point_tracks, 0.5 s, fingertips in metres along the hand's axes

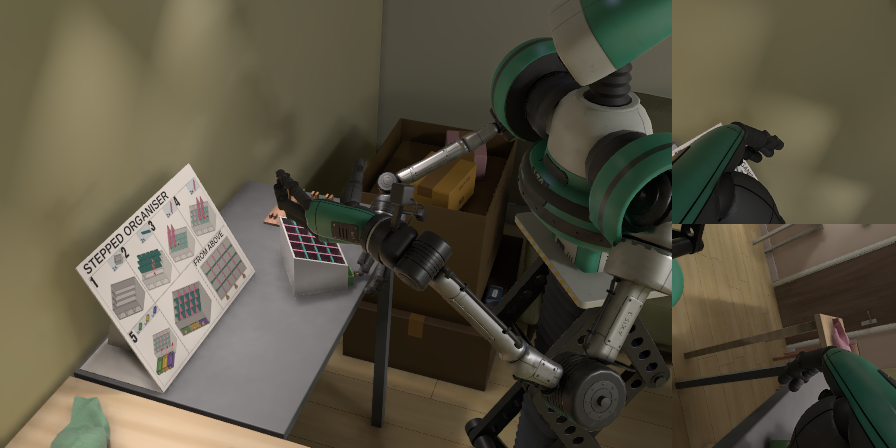R 70 128 1834, -47 83 30, 24 44 -86, 68, tips 15 5 124, 24 88 125, 7 89 126, -10 40 66, -22 39 59. L -22 -76 1182, -17 -68 71, 98 -18 6, 96, tips 15 12 123, 21 -106 124, 4 -106 125, -13 -107 122, -28 -104 102. Base. Camera 1920, 1 -84 -55
0: (391.5, 235.4, 1.798)
1: (360.6, 269.3, 1.872)
2: (371.1, 288.8, 1.796)
3 thumb: (0.015, 0.005, 0.124)
4 index: (0.024, 0.088, 0.125)
5 middle: (0.007, 0.089, 0.126)
6 ring: (-0.010, 0.040, 0.066)
7 little: (-0.022, 0.039, 0.059)
10: (333.8, 227.1, 1.097)
11: (358.6, 164.4, 1.186)
12: (281.1, 178.3, 1.179)
13 thumb: (0.015, 0.012, 0.123)
14 index: (0.021, -0.106, 0.124)
15 middle: (0.004, -0.106, 0.125)
16 ring: (-0.013, -0.107, 0.122)
17 little: (-0.028, -0.104, 0.102)
base: (0.000, 0.000, 0.000)

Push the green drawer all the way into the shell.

0: (385.4, 236.5, 1.795)
1: (354.7, 270.4, 1.869)
2: (365.0, 290.1, 1.793)
4 index: (0.023, 0.089, 0.125)
7 little: (-0.021, 0.039, 0.059)
10: (333.6, 227.3, 1.096)
11: (358.4, 164.6, 1.186)
12: (281.0, 178.5, 1.178)
